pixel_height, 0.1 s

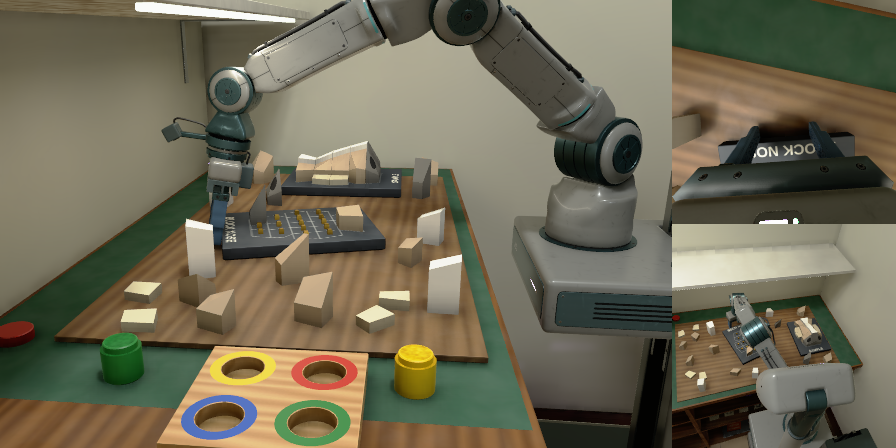R -197 304 947, -20 98 -3, -18 0 98, 70. Base. Camera 334, 0 30 95, 100 0 0

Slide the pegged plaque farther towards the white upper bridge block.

R219230027500500497501
